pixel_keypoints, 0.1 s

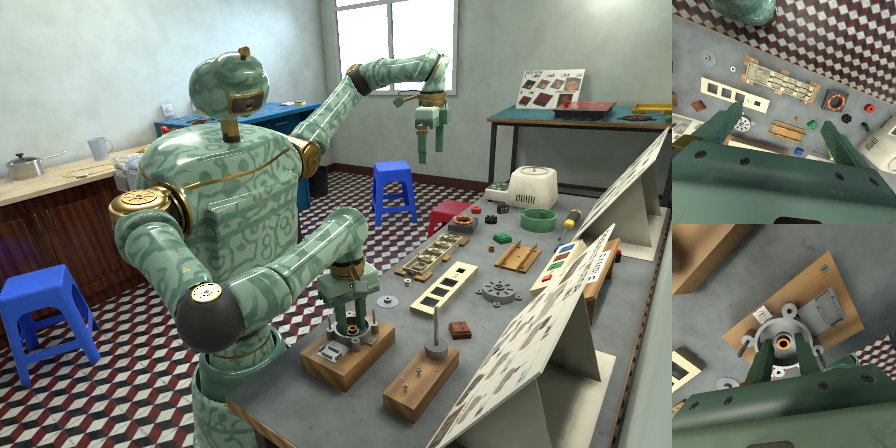R 32 204 843, 8 92 38, -88 24 -40, 30. L 249 -185 1098, 8 92 39, 53 -37 76, 110. Base. Camera 581, -8 -92 -39

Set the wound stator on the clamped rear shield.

R510563494 L594322500
